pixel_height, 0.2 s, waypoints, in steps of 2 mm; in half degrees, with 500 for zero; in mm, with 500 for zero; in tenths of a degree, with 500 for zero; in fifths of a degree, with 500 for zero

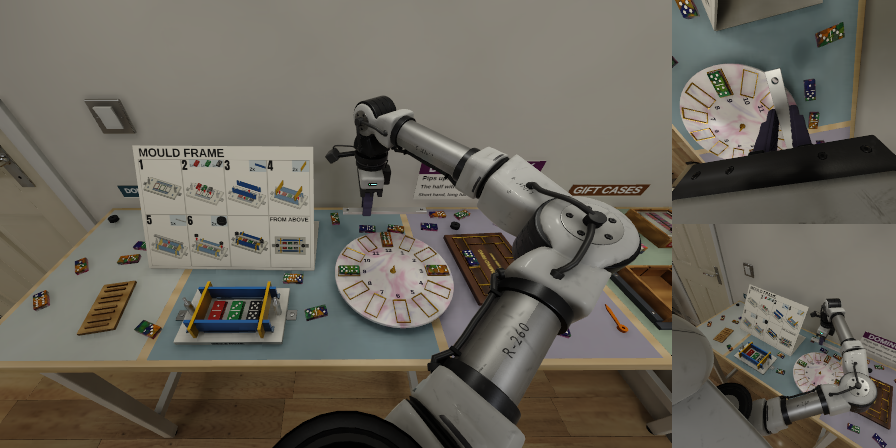R 75 406 522, 0 100 2, -1 -2 100, 17. Base. Head 6 41. Camera 1386, 0 66 75, 100 0 0

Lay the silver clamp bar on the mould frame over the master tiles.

R338224494504500501483 B500500500 E504500
